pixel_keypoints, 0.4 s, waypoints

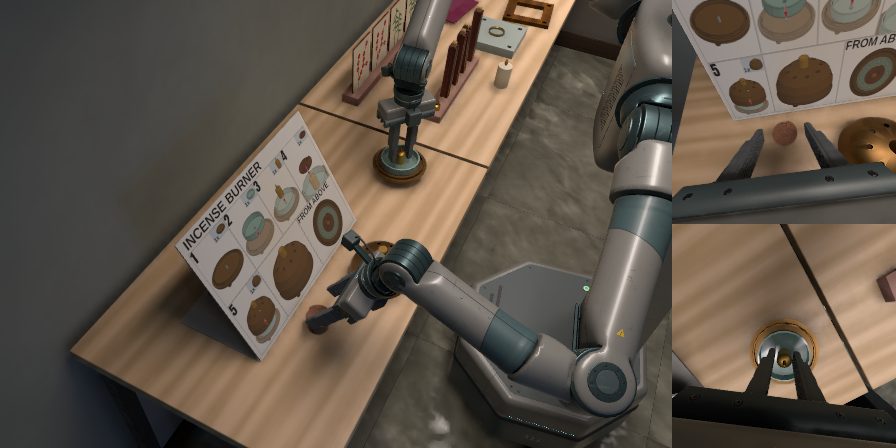R 159 -172 1528, -2 67 75, 92 -27 27, 32. L -23 159 1194, -52 35 78, 47 -65 60, 75. Camera 1867, 3 -67 -74

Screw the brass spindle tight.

R568338499562406493564385506 L521596500
